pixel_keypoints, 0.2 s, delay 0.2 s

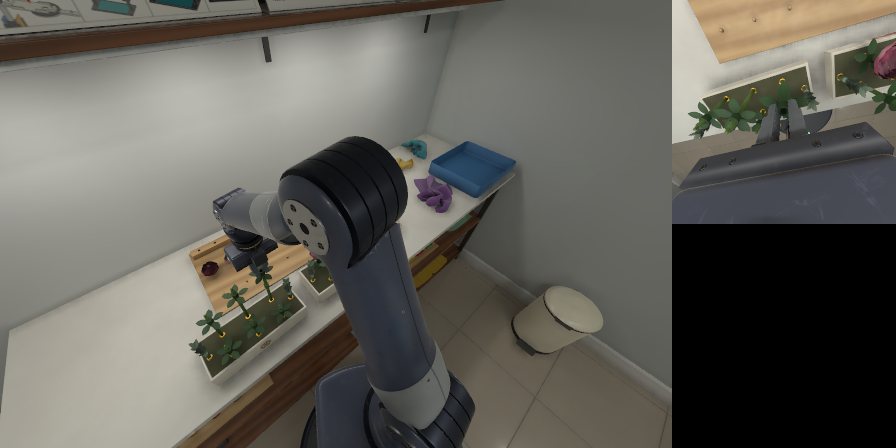R -201 124 658, 1 69 72, 75 -48 45, 15. Base. Camera 774, 0 -69 -72

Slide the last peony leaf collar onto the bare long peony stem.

R415533525423577527429570516 B500500500
